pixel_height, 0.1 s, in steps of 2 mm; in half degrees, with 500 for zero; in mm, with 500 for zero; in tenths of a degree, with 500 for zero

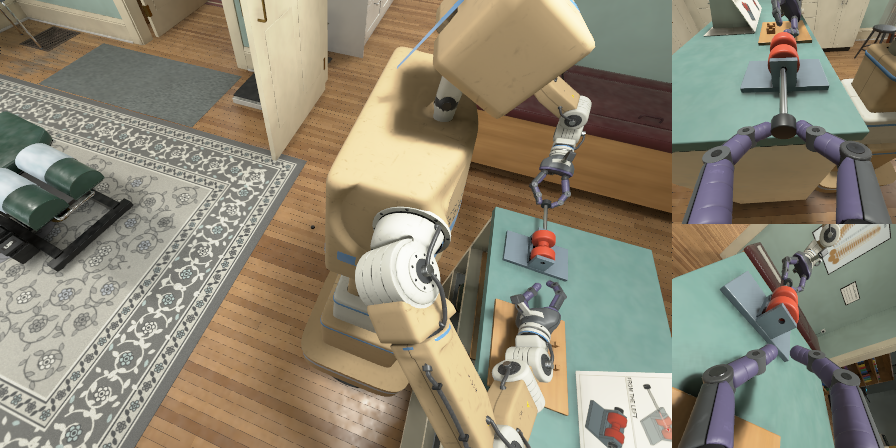R 537 735 321, 55 20 81, 54 -82 -17, 12, tips 0 -15 146, 0 14 146. L 656 745 600, -34 47 -82, -93 0 38, 20, tips 0 19 145, 0 -18 145. Base. Camera 1656, 2 82 57, 100 -2 0

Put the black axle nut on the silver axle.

R543286461500500500501t500500500i500501500 L545202456500500500485t500474487i500535482 B500500500
